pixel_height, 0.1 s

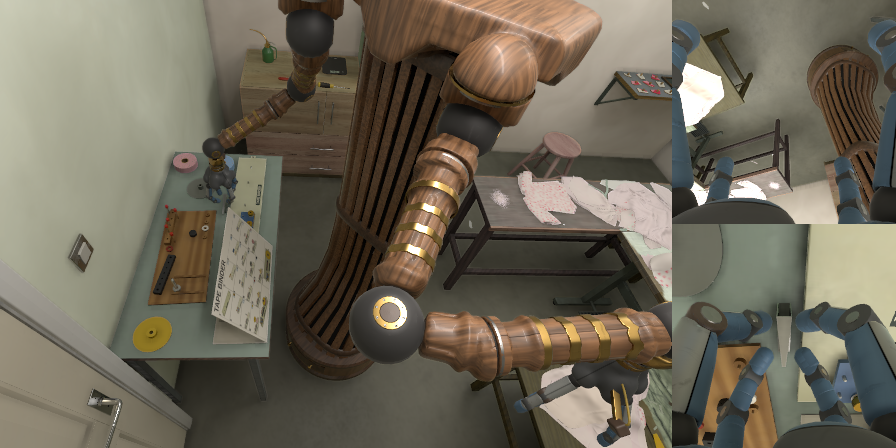R -383 1278 1094, 0 100 0, 73 0 -68, 41, tips 0 -31 179, 30 0 179, 0 31 179, -31 0 179. L 535 737 192, 0 100 0, -91 0 -42, 195, tips 0 110 179, 110 0 179, 0 -110 179, -110 0 179. Base. Camera 1339, 8 79 60, 100 -10 0

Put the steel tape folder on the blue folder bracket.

R223197045500500500499i500500500m500500500r500500500 L562381602 B500500500
